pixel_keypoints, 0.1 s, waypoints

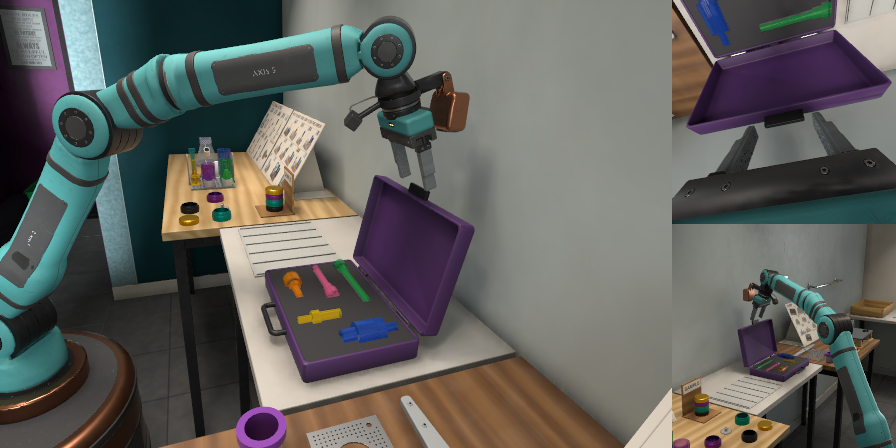R 145 -86 730, 28 84 46, -35 -35 87, 76. Camera 452, 4 -93 -37

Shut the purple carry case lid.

R568348512
